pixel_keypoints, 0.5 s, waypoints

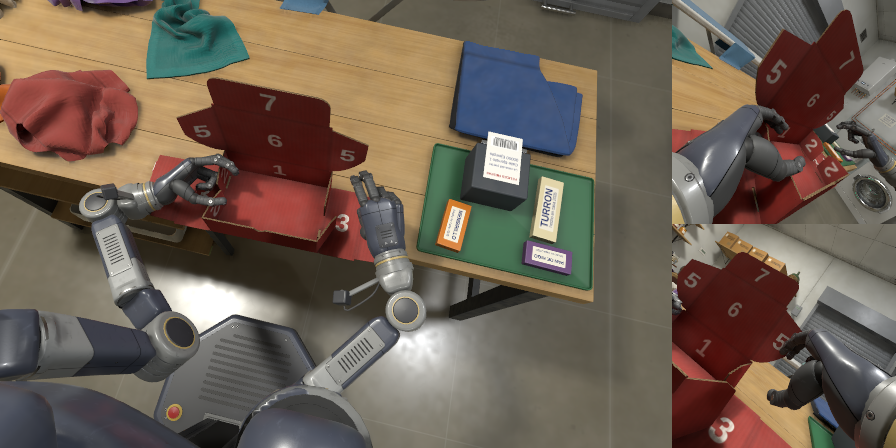R 47 -53 777, -22 -53 82, -10 -82 -56, 60, tips 15 9 124, 24 84 125, 6 84 125, -10 40 66, -21 39 59. L -224 -73 813, 95 30 10, -28 94 -19, 52, tips 27 -18 124, 24 -85 125, 10 -86 125, -10 -41 65, -21 -40 58. Base. Camera 1610, 5 -32 -95

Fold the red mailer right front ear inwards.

R541496508523475509520418505t500500500i500500500r500500500l500500500 L333421513383476508397422514t488509500i500501500m496500500r500500500l500500500 B500500500
